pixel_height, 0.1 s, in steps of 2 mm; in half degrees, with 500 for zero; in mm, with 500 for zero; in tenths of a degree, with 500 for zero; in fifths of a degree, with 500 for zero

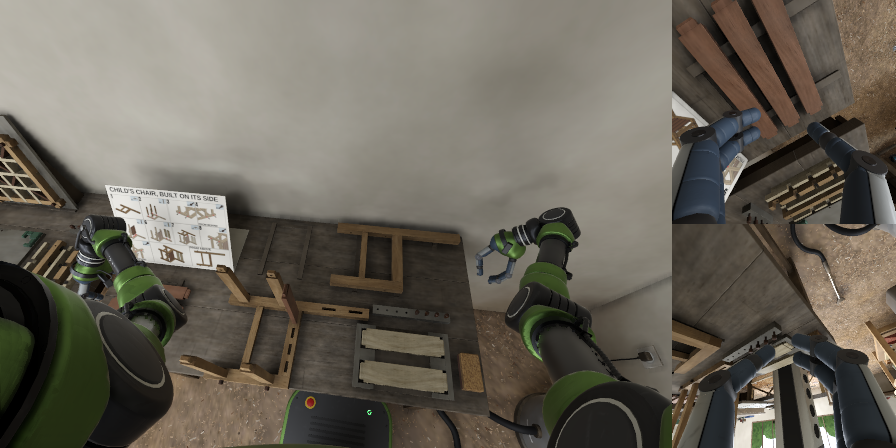R 468 806 367, -29 86 -43, 76 -6 -64, 18, tips 0 -18 146, 12 17 146, -12 17 146. L -682 816 325, -15 98 -12, -64 -19 -75, 51, tips 0 35 146, 12 -34 147, -12 -34 147. Base. Head 8 55. Camera 1770, 0 82 57, 100 0 0

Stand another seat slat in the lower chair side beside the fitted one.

R486274482500500500501t500501500i500500500m500500500 L119298466505480496501i500499500m500499500 B500500500
